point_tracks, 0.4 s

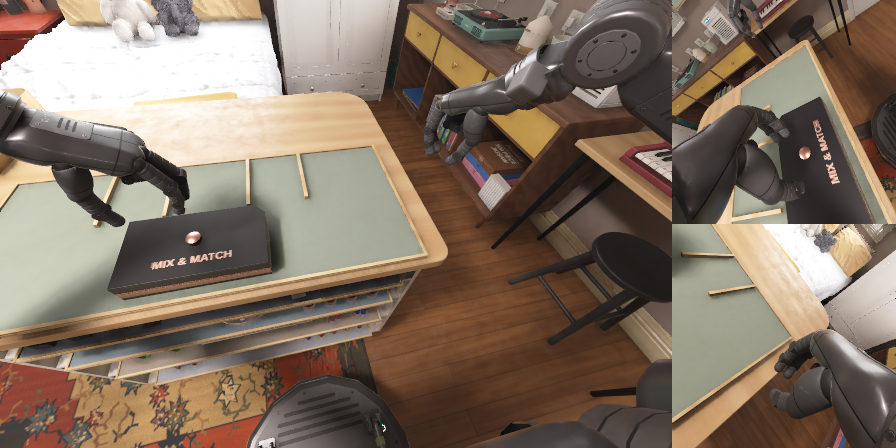R 187 -125 443, -4 60 80, -61 -65 45, 22, tips 15 28 124, 23 65 126, 6 64 126, -10 40 66, -22 39 59. L -257 -19 343, -3 61 79, -92 30 -27, 60, tips 15 -9 124, 24 -84 125, 7 -84 125, -10 -41 64, -22 -40 57. Base. Camera 415, 4 -60 -80
0: (474.9, 79.4, 0.347)
1: (451.5, 157.9, 0.433)
2: (432.4, 145.5, 0.452)
3: (0.015, 0.028, 0.124)
4: (0.023, 0.065, 0.126)
5: (0.006, 0.064, 0.126)
6: (-0.010, 0.040, 0.066)
7: (-0.022, 0.039, 0.059)
10: (77.3, 128.9, 0.248)
11: (112.3, 217.6, 0.332)
12: (177.6, 200.8, 0.354)
13: (0.015, -0.009, 0.124)
14: (0.024, -0.084, 0.125)
15: (0.007, -0.084, 0.125)
16: (-0.010, -0.041, 0.064)
17: (-0.022, -0.040, 0.057)
base: (0.000, 0.000, 0.000)

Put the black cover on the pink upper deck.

0: (474.6, 79.2, 0.346)
1: (451.3, 157.9, 0.432)
2: (432.1, 145.5, 0.451)
5: (0.006, 0.065, 0.126)
6: (-0.010, 0.040, 0.065)
7: (-0.021, 0.039, 0.059)
10: (-42.9, 112.8, 0.205)
11: (32.2, 225.1, 0.285)
12: (112.3, 192.9, 0.317)
13: (0.015, -0.009, 0.125)
16: (-0.010, -0.041, 0.066)
17: (-0.021, -0.039, 0.059)
